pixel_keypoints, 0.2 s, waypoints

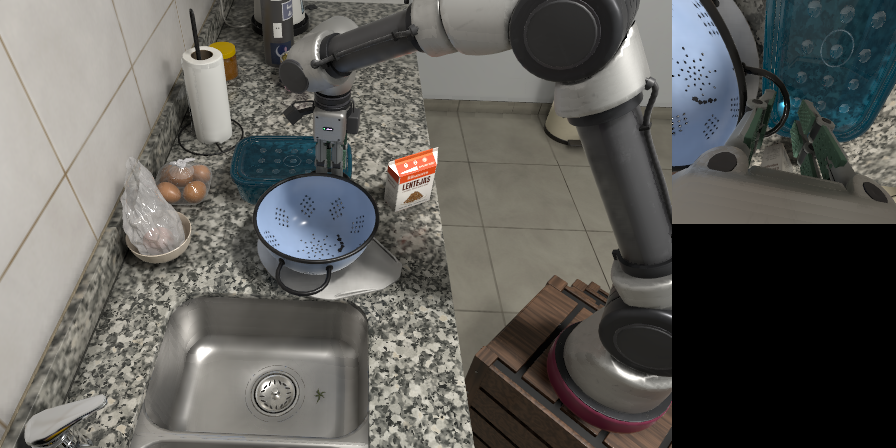R -9 -111 990, -2 69 72, 17 -71 68, 32. Camera 732, 2 -69 -72

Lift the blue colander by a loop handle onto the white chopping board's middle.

R495331495
